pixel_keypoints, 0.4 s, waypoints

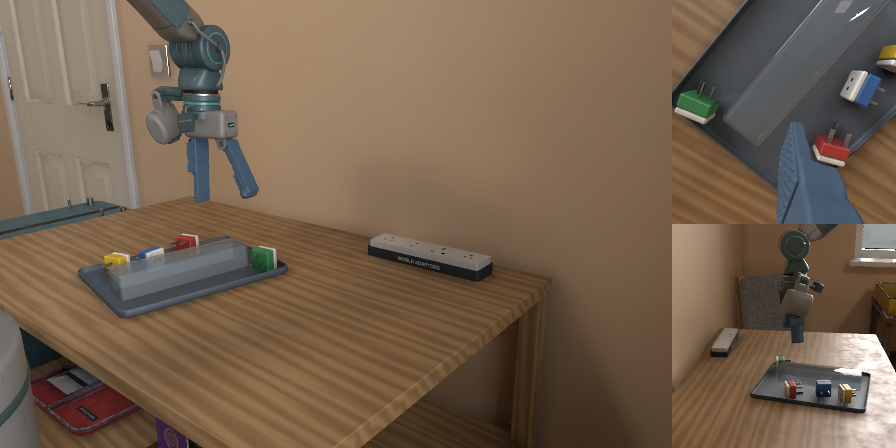R -232 -51 1027, -2 97 23, -90 -11 42, 86. Base. Camera 1152, -2 -96 -28

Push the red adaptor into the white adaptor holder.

R375368620375460592348455575 B500500500
